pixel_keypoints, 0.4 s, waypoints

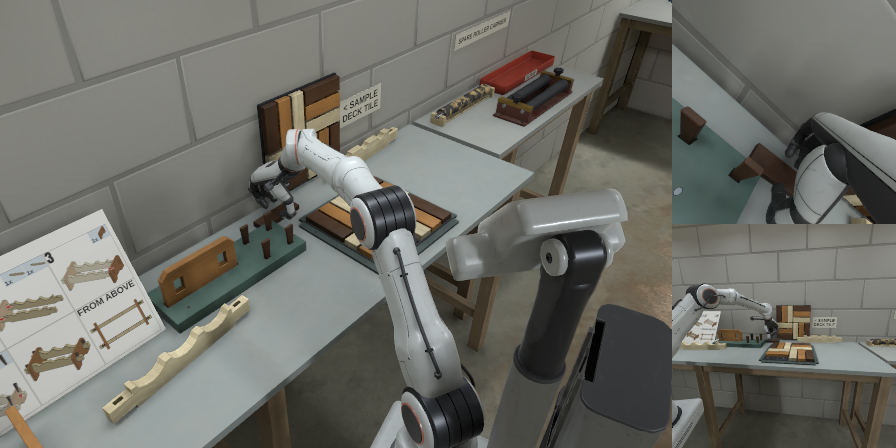R -173 -34 1544, 9 74 67, -76 -38 53, 31, tips 23 30 158, 23 103 159, 8 62 105, -14 57 94, -30 56 85. Base. Camera 1787, -1 -79 -61

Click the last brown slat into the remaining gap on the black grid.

R431437507444491508433483505t501509496i501492497m500500500l500500500 B500500500
